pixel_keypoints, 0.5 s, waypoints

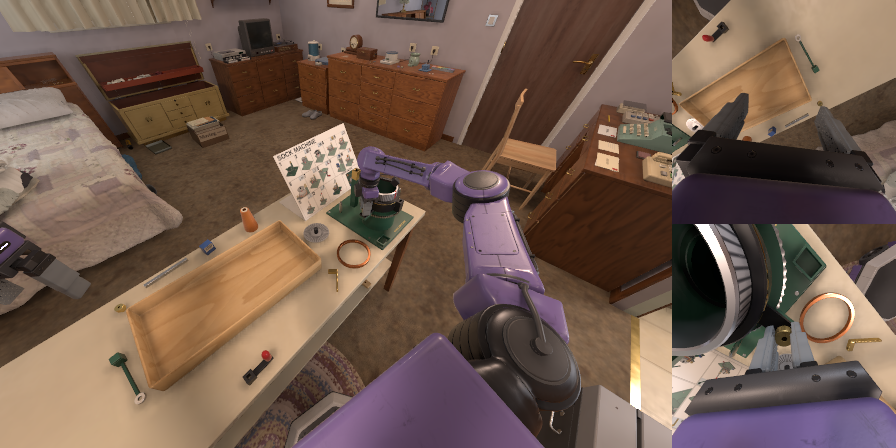R 111 -55 848, 0 69 73, 14 72 -68, 22. L -470 106 359, 0 68 73, -100 6 -6, 94. Base. Head -32 47. Camera 1485, 0 -68 -73

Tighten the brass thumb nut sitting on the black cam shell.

R532438501530476488525479513 L126529503169602502245593502 B500500500
